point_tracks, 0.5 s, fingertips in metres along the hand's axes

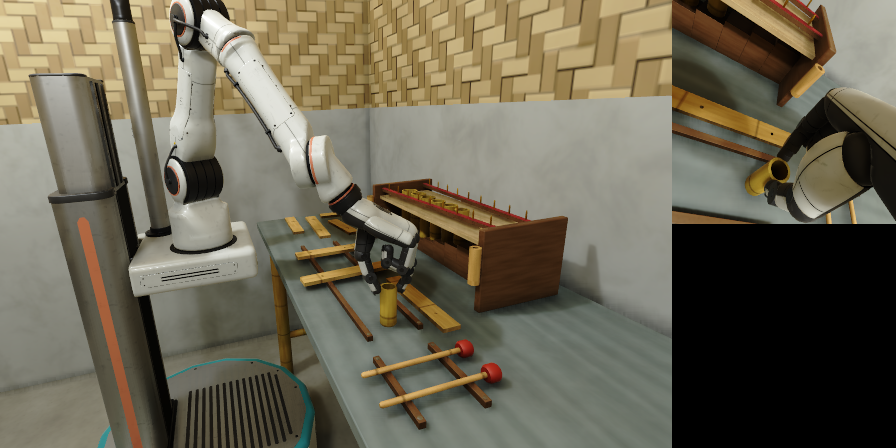R 106 122 774, 5 96 28, 100 -7 4, 14, tips 21 42 176, 22 91 178, 9 63 90, -14 59 80, -31 59 73. Base. Camera 434, -4 -96 -29
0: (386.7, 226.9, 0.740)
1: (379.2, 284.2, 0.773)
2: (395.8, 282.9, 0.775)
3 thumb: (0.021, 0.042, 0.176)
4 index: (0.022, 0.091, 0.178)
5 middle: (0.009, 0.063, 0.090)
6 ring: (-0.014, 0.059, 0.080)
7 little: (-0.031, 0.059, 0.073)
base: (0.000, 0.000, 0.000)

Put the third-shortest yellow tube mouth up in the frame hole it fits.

0: (387.0, 220.8, 0.737)
1: (382.7, 278.2, 0.771)
2: (392.8, 277.5, 0.772)
3 thumb: (0.023, 0.065, 0.169)
4 index: (0.025, 0.069, 0.171)
6 ring: (-0.014, 0.060, 0.080)
7 little: (-0.031, 0.059, 0.072)
